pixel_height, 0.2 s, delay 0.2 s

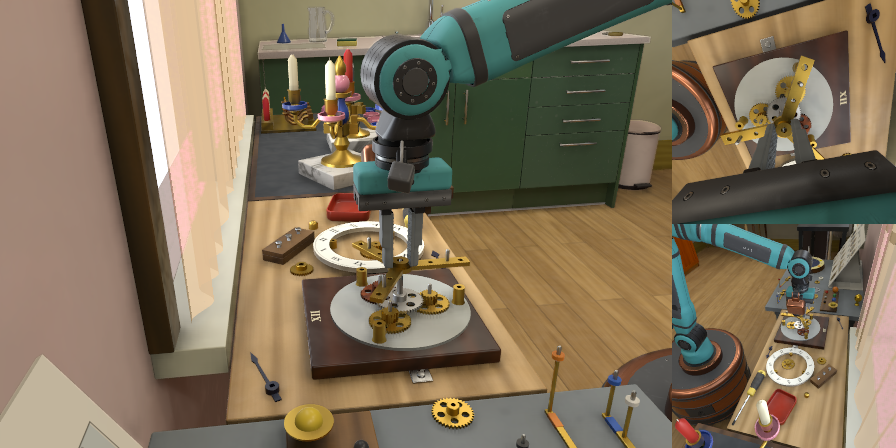R 73 317 635, 0 100 0, -99 0 -11, 21. Camera 417, -1 39 92, 100 3 0

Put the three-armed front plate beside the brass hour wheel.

R365227127500500500479
